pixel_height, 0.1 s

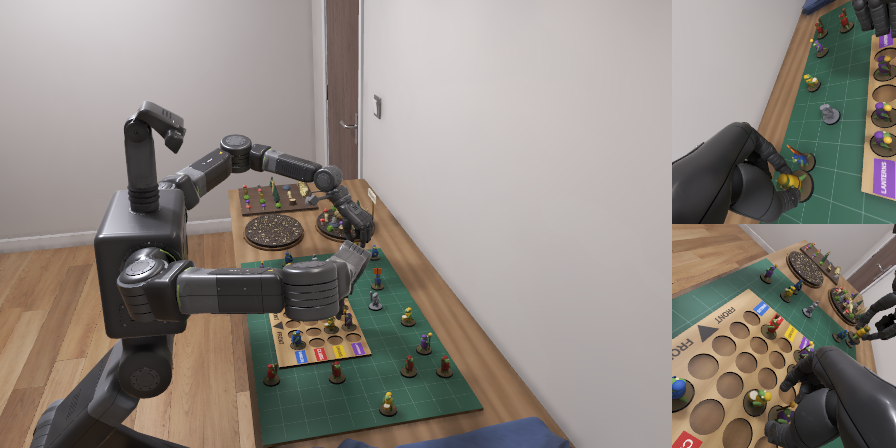R -11 787 1223, 0 100 0, -25 0 97, 23, tips 15 21 125, 15 73 126, 7 43 73, -10 40 65, -21 39 59. L 55 744 1492, 4 100 6, -81 0 58, 5, tips 15 -31 125, 16 -58 126, 6 -44 70, -10 -41 62, -22 -40 56. Base. Camera 875, 0 41 91, 100 1 0

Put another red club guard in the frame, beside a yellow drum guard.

R341309094500493500501t500500500i500500500m500501502r500500501l500500500 L352249130501469499495t500496499i501504498m500500500r500500500l500500500 B500500500
